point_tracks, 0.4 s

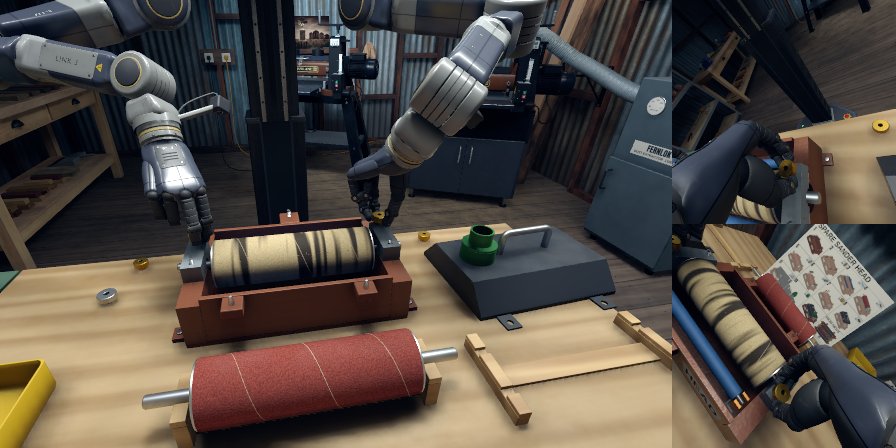R -221 10 555, -2 87 49, 53 43 -73, 18, tips 15 31 124, 24 63 125, 7 64 126, -10 41 57, -22 41 51. L 75 -15 600, 0 88 48, 61 38 -70, 18, tips 16 -31 124, 24 -64 126, 7 -64 126, -10 -42 56, -22 -42 51. Base. Camera 397, 0 -88 -48
0: (180.7, 156.4, 0.496)
1: (192.5, 224.5, 0.569)
2: (198.2, 235.1, 0.541)
3: (0.015, 0.031, 0.124)
4: (0.024, 0.063, 0.125)
5: (0.007, 0.064, 0.126)
6: (-0.010, 0.041, 0.057)
7: (-0.022, 0.041, 0.051)
10: (383.1, 145.3, 0.543)
11: (386.6, 218.5, 0.587)
12: (371.1, 210.5, 0.614)
13: (0.016, -0.031, 0.124)
14: (0.024, -0.064, 0.126)
15: (0.007, -0.064, 0.126)
16: (-0.010, -0.042, 0.056)
17: (-0.022, -0.042, 0.051)
base: (0.000, 0.000, 0.000)

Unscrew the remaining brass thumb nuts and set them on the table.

0: (179.8, 155.6, 0.495)
1: (190.0, 227.3, 0.559)
2: (200.6, 230.9, 0.549)
3: (0.016, 0.047, 0.119)
4: (0.022, 0.054, 0.123)
5: (0.006, 0.056, 0.122)
6: (-0.010, 0.042, 0.056)
7: (-0.021, 0.041, 0.052)
10: (383.7, 143.5, 0.542)
11: (385.6, 214.1, 0.596)
12: (372.5, 211.8, 0.603)
13: (0.017, -0.046, 0.119)
14: (0.022, -0.053, 0.123)
15: (0.006, -0.055, 0.122)
16: (-0.011, -0.042, 0.057)
17: (-0.021, -0.041, 0.052)
